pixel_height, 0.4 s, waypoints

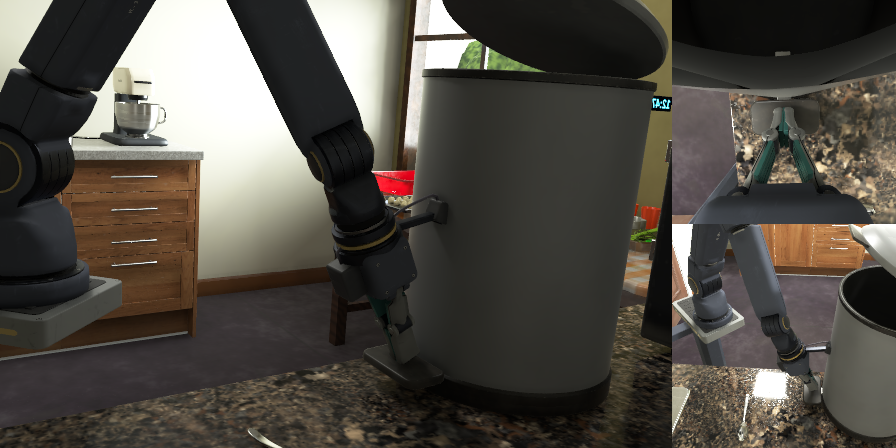R 90 267 673, 36 91 23, 53 1 -85, 0. Camera 318, 1 20 98, 100 -7 0

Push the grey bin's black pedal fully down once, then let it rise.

R401366028500500500501
